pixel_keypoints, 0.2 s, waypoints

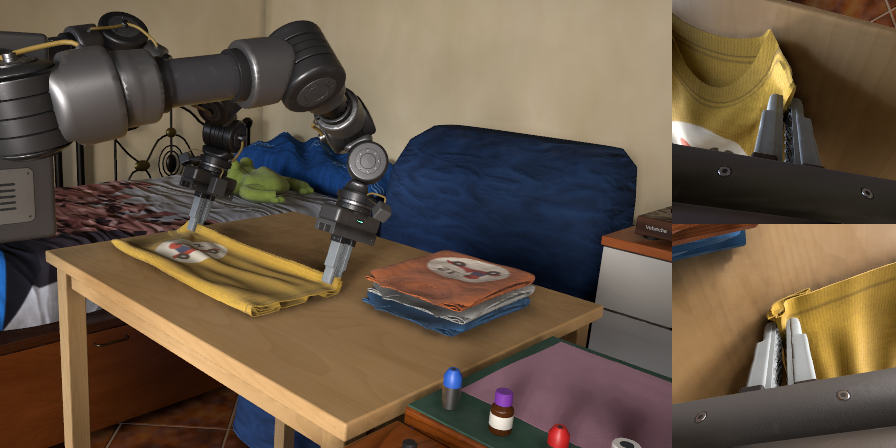R -7 93 1226, -30 95 -1, -66 -21 -72, 6. L -301 5 1508, -30 95 -1, 66 21 72, 5. Base. Camera 1193, 5 -97 -24

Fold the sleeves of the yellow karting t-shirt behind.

R516478500506579508489574497 L376420500370504507353498498 B500500500
